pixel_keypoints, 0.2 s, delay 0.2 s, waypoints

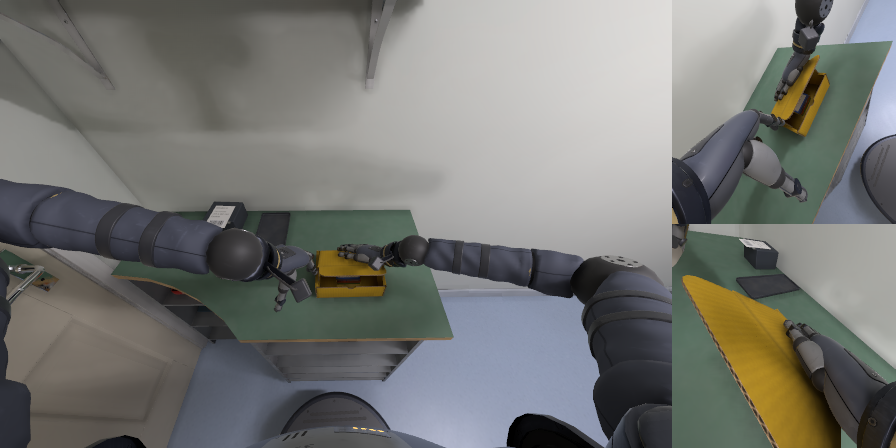R 66 155 693, -26 78 56, -55 -60 58, 29, tips 55 104 74, 27 143 97, 4 153 102, -17 145 98, -40 122 85. L -90 141 508, -8 76 65, -52 52 -68, 96, tips 15 12 123, 24 -106 124, 6 -107 125, -10 -40 66, -21 -39 59. Base. Head -2 47. Camera 1522, 0 -68 -73

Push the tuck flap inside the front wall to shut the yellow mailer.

R534531501526584497515563505t501499500i500500500m500500500r500499500l500500500 L504548500493636489508571505t501500500i500500499m500500500r500500500l501500501 B500500500
